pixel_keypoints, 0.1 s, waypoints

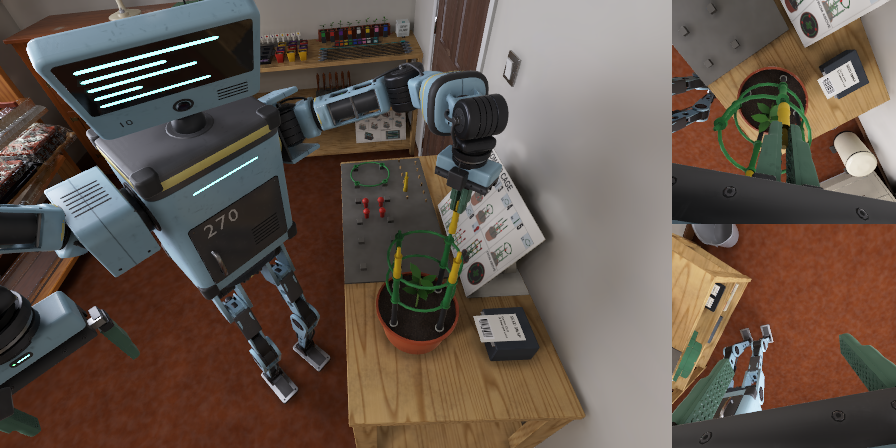R -311 196 425, 11 70 70, -70 56 -45, 110. L 263 -40 745, 8 69 72, 71 46 -53, 7. Base. Camera 973, -9 -69 -72

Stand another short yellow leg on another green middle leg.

R172669498298680500189802500 L630404506624476507615470502 B500500500
